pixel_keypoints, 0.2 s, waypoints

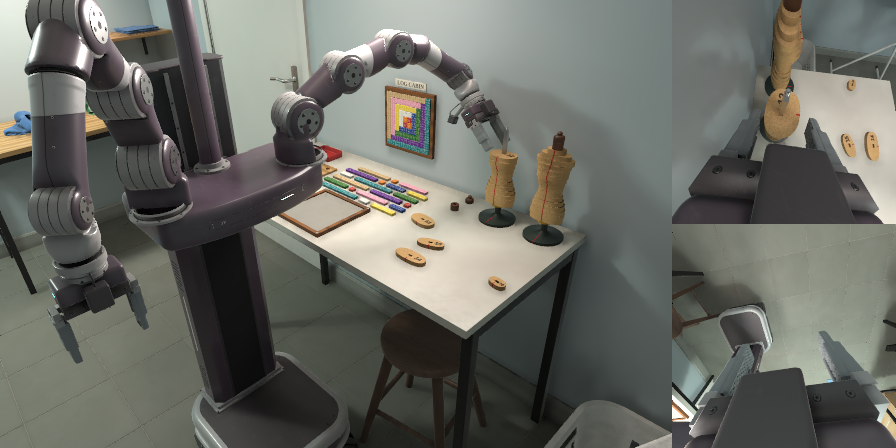R -358 176 770, 6 87 49, -74 37 -56, 94. L 461 -234 1401, 45 89 -12, -80 34 -49, 65. Base. Camera 1514, -6 -87 -49

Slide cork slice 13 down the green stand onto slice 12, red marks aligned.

R251572501309639500237692500 L621321514632378516649368512 B500500500
